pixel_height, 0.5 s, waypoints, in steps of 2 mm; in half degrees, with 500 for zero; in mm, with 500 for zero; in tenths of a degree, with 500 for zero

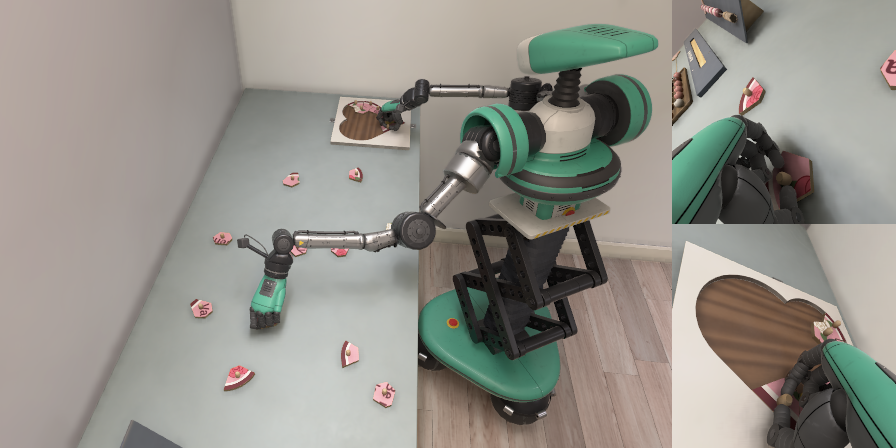R 198 1111 1625, -2 100 3, -78 -3 62, 1, tips 18 34 106, 19 57 108, 7 44 66, -10 42 59, -22 41 54. L -177 1115 778, 0 100 1, 35 -1 94, 11, tips 18 -29 107, 18 -65 108, 6 -43 74, -10 -41 66, -21 -39 59. Base. Camera 1942, 0 70 71, 100 0 0

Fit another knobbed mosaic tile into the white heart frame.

R387128414499500501499t500500500i500500500m500500500r500500500l500500500 L264319413499500499492t500495500i501506500m500500500r500500499l500500500 B500500500
